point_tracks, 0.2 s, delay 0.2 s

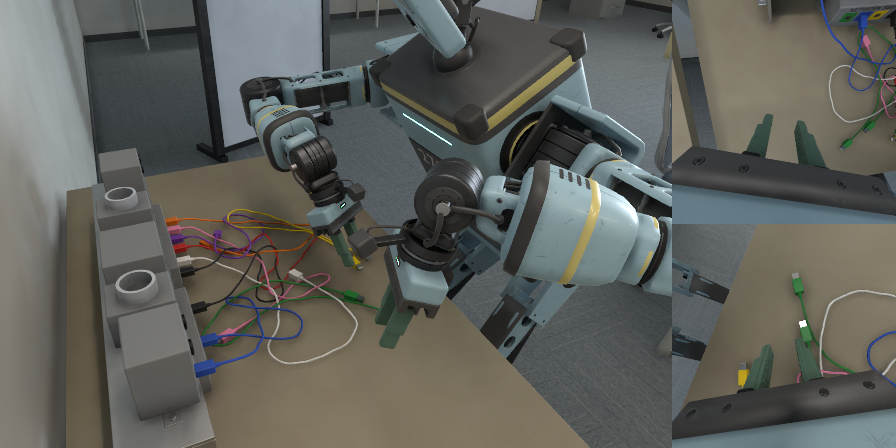R 35 62 1039, 37 89 27, -53 45 -72, 32. L 67 137 691, -29 82 50, -7 -54 84, 32. Base. Camera 680, 0 -85 -53
0: (329.8, 199.9, 1.006)
1: (359.1, 248.0, 1.057)
2: (345.8, 260.8, 1.020)
10: (419.8, 255.2, 0.631)
11: (383.1, 313.1, 0.713)
12: (389.1, 340.8, 0.670)
base: (0.000, 0.000, 0.000)

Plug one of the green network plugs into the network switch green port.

0: (329.6, 200.0, 1.006)
1: (359.0, 248.0, 1.057)
2: (345.7, 260.8, 1.020)
10: (419.4, 255.3, 0.632)
11: (382.8, 313.2, 0.714)
12: (388.8, 340.9, 0.670)
base: (-0.012, 0.061, 0.001)
